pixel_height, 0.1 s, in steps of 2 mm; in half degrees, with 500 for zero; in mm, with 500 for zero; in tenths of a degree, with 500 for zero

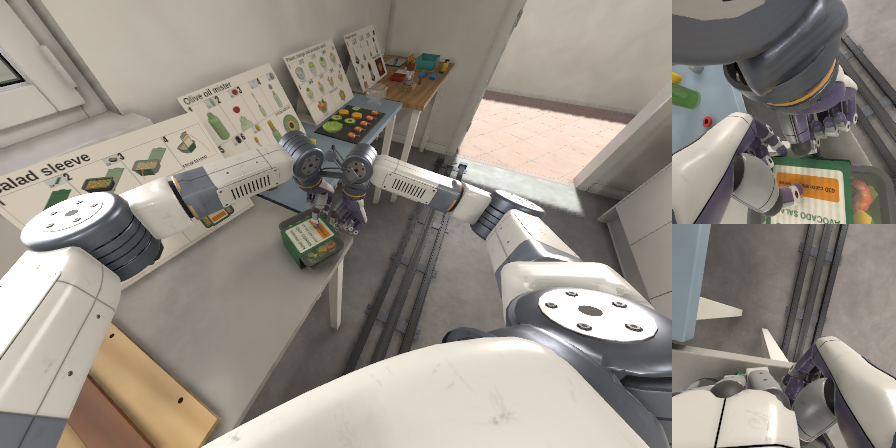R -8 504 406, -58 70 -42, 57 72 41, 0, tips 21 44 80, 17 48 125, 6 44 74, -10 40 66, -22 39 59. L -43 463 418, -12 94 -31, -35 -33 -88, 23, tips 16 -21 124, 15 -74 126, 7 -43 74, -10 -40 66, -21 -39 59. Base. Camera 1305, 0 76 65, 100 0 0

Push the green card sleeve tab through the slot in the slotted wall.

R333230400500500500500t500500500i500501501m500500500r500500500l500500500 L319219417502495499496t500496499i500497500m500500500r500500500l500500500 B500500500
